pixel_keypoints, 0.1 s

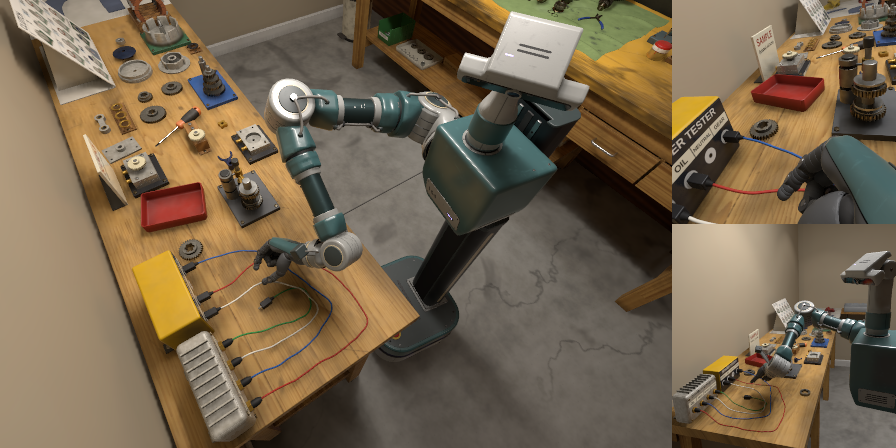R -177 117 827, -63 70 34, -55 -71 43, 15, tips 15 26 124, 15 69 125, 6 43 74, -10 40 66, -21 39 59. Base. Camera 849, 3 -53 -85

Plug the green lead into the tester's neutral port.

R473528511448589509440573508t500500500i500500500m500500500r500500499l500500500 B500500500
